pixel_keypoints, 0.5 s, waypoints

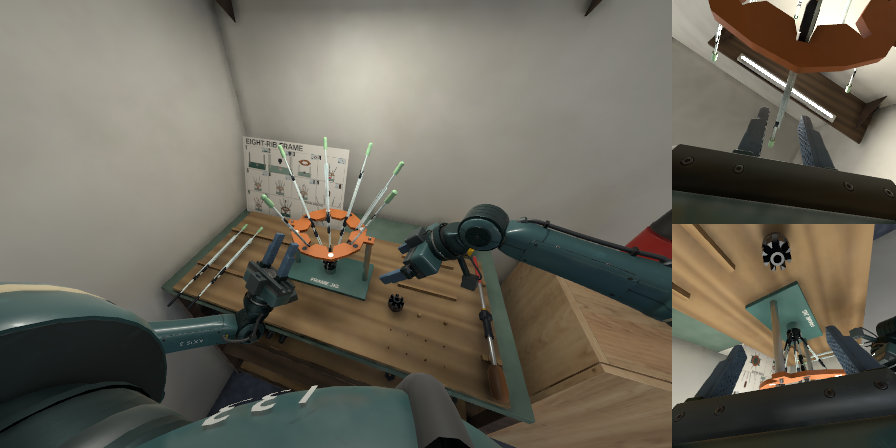R 140 91 524, -47 41 78, -56 54 -63, 96. L -108 42 482, 42 -90 -12, -75 -43 50, 36. Base. Head 19 40. Camera 1342, 0 -77 -64

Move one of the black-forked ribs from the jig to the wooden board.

R600531500 L433583483446501483464518483 B500500500 E500500
